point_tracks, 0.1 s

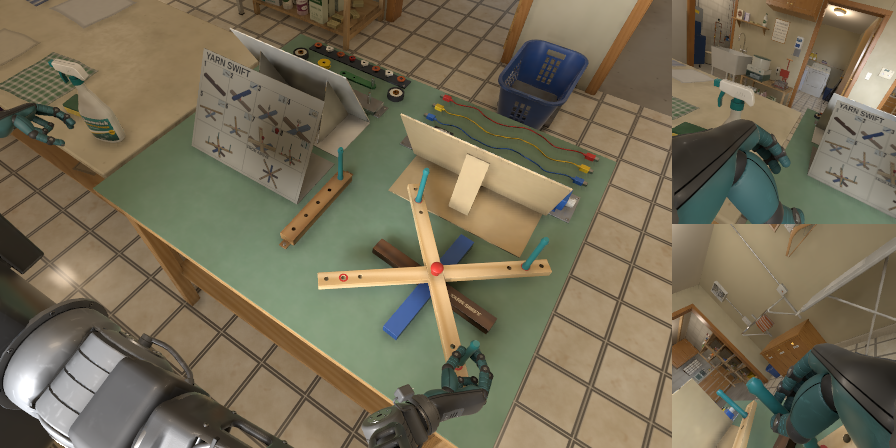R 251 247 789, 34 -59 73, 94 27 -21, 9, tips 15 34 124, 23 58 125, 6 58 125, -10 43 57. L -677 -228 1039, 77 36 53, 1 82 -57, 50, tips 15 -14 124, 24 -80 126, 7 -80 125, -10 -40 66. Base. Camera 1751, 0 -57 -82
0: (460.5, 412.9, 0.702)
1: (460.3, 351.4, 0.792)
2: (475.7, 356.6, 0.786)
3: (0.015, 0.034, 0.124)
4: (0.023, 0.058, 0.125)
5: (0.006, 0.058, 0.125)
6: (-0.010, 0.043, 0.057)
10: (5.3, 107.0, 0.976)
11: (57.4, 141.2, 1.019)
12: (67.6, 121.6, 1.059)
13: (0.015, -0.014, 0.124)
14: (0.024, -0.080, 0.126)
15: (0.007, -0.080, 0.125)
16: (-0.010, -0.040, 0.066)
base: (0.000, 0.000, 0.000)

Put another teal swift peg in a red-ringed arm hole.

0: (460.6, 412.4, 0.701)
1: (462.6, 351.9, 0.791)
2: (473.3, 355.5, 0.787)
3: (0.016, 0.047, 0.120)
4: (0.022, 0.052, 0.123)
5: (0.006, 0.053, 0.123)
6: (-0.010, 0.043, 0.056)
14: (0.024, -0.080, 0.125)
15: (0.007, -0.079, 0.125)
